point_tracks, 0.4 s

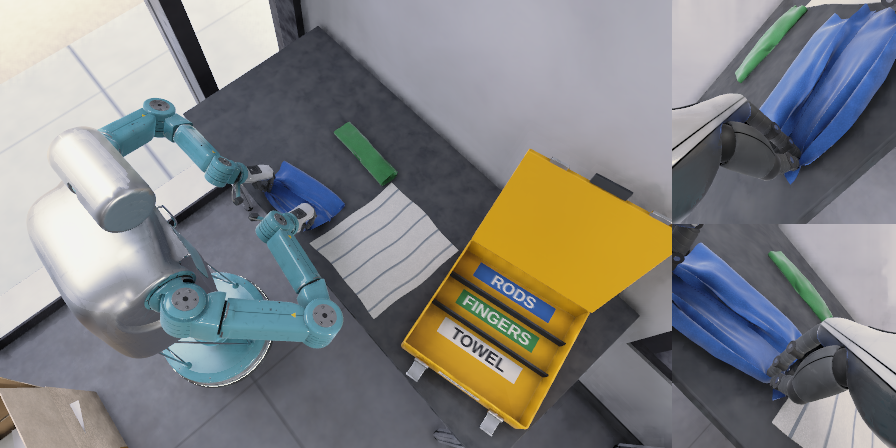R -97 4 1403, 4 39 92, 66 -70 27, 0, tips 16 47 122, 25 53 125, 4 51 123. L -224 -117 1497, 5 39 92, -82 54 -18, 0, tips 14 -41 124, 22 -50 126, 6 -50 125. Base. Camera 1339, -4 -39 -92
0: (298.3, 207.5, 1.293)
1: (300.7, 226.6, 1.401)
2: (305.2, 221.9, 1.406)
3: (0.016, 0.047, 0.122)
4: (0.025, 0.053, 0.125)
5: (0.004, 0.051, 0.123)
10: (258.3, 168.5, 1.387)
11: (263.0, 188.5, 1.495)
12: (268.3, 185.3, 1.499)
13: (0.014, -0.041, 0.124)
14: (0.022, -0.050, 0.126)
15: (0.006, -0.050, 0.125)
base: (0.000, 0.000, 0.000)

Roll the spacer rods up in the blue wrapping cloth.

0: (298.4, 207.5, 1.293)
1: (300.8, 226.6, 1.401)
2: (305.3, 222.0, 1.406)
3: (0.019, 0.067, 0.112)
4: (0.019, 0.035, 0.117)
5: (0.005, 0.044, 0.120)
10: (257.5, 166.4, 1.378)
11: (262.2, 186.7, 1.487)
12: (267.5, 183.5, 1.490)
13: (0.019, -0.072, 0.109)
14: (0.019, -0.030, 0.115)
15: (0.005, -0.039, 0.119)
